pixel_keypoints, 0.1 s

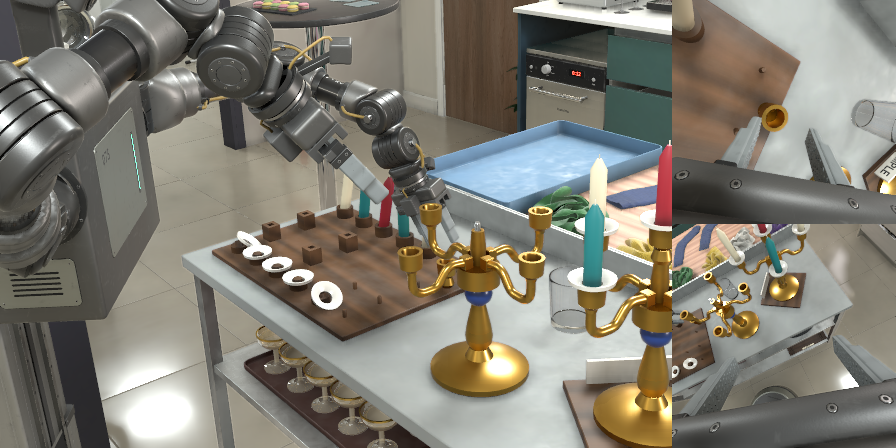R 23 -61 1085, 62 57 54, 36 41 -84, 110. L 214 27 1882, 46 85 26, 65 -12 -75, 53. Camera 889, -7 -92 -39

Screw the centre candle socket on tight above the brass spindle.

L585440497620516502589521497
